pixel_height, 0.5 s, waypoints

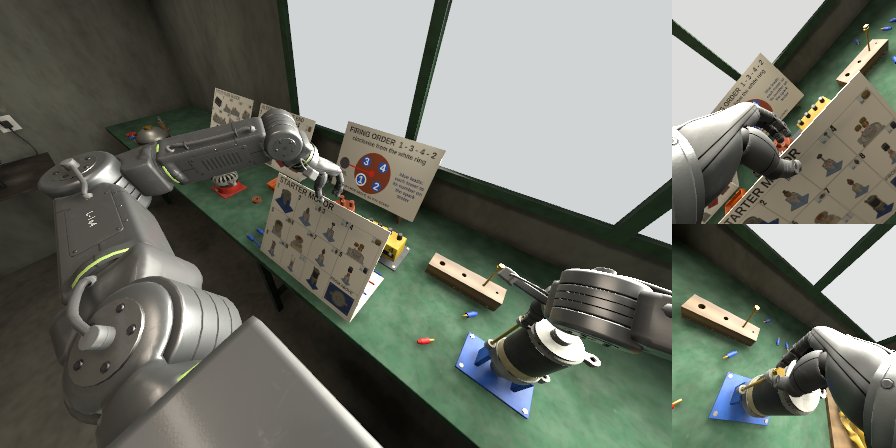R 360 418 174, -2 100 0, 84 2 54, 2, tips 12 29 104, 14 49 106, 6 37 57, -8 33 51, -18 33 46. L -19 348 454, 0 100 0, -76 0 -65, 33, tips 12 -16 105, 20 -62 105, 5 -63 106, -8 -34 55, -18 -33 50. Base. Camera 665, 0 70 71, 100 0 0

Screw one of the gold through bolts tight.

R529317248498594497498t504512496i502484494m500501497r500500498l500501498 L327194317500500500501t500500500i500500500r500500499l500500500 B499501500
